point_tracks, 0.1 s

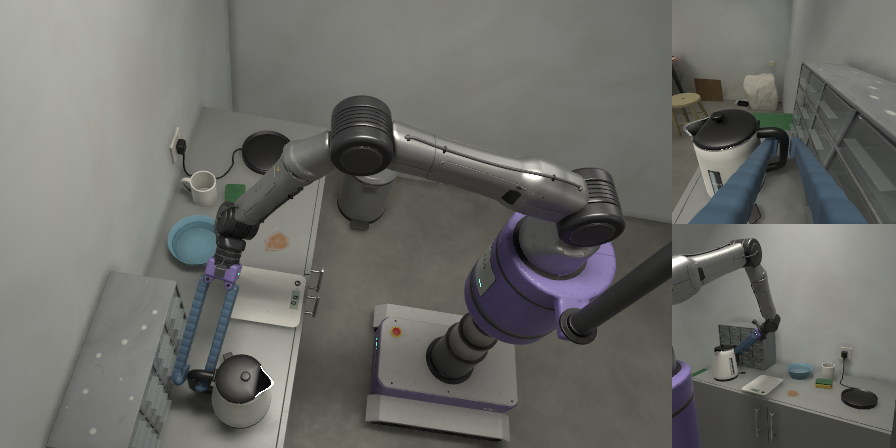R -359 383 1382, -29 95 8, -95 -30 4, 29. Camera 1549, 13 -51 -85
0: (204.3, 331.3, 1.373)
1: (200.5, 379.4, 1.381)
2: (181.9, 373.4, 1.383)

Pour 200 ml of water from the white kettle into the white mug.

0: (204.6, 330.6, 1.367)
1: (200.0, 378.7, 1.375)
2: (182.7, 373.1, 1.377)
